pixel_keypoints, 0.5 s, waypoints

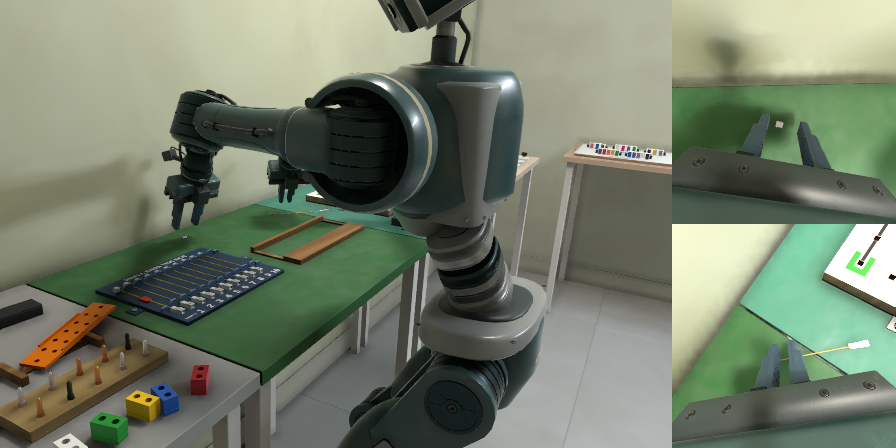R -138 -73 1532, -18 65 74, 96 -4 28, 12. L -348 -6 1302, -31 79 53, 70 -19 69, 40. Base. Camera 446, 4 -95 -30

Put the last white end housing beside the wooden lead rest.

R454429507443475506454475506 L359449504357510498342515509 B500500500
